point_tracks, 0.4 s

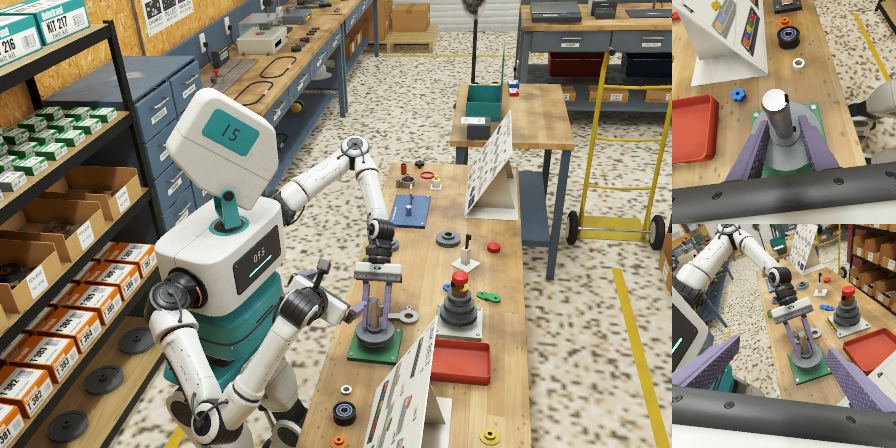R 2 156 1472, 29 -3 96, 83 51 -23, 128. L 106 274 1719, -8 98 -15, -98 -5 22, 43. Base. Camera 1203, -7 -86 -51
0: (320.0, 297.4, 1.357)
1: (310.1, 273.2, 1.489)
2: (362.5, 307.0, 1.455)
10: (376.9, 279.3, 1.737)
11: (362.3, 322.2, 1.725)
12: (385.2, 324.1, 1.712)
base: (0.000, 0.000, 0.000)

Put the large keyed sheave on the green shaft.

0: (319.7, 297.3, 1.357)
1: (309.8, 273.1, 1.489)
2: (362.3, 306.8, 1.455)
10: (376.8, 282.8, 1.743)
11: (364.1, 325.7, 1.731)
12: (383.4, 327.4, 1.719)
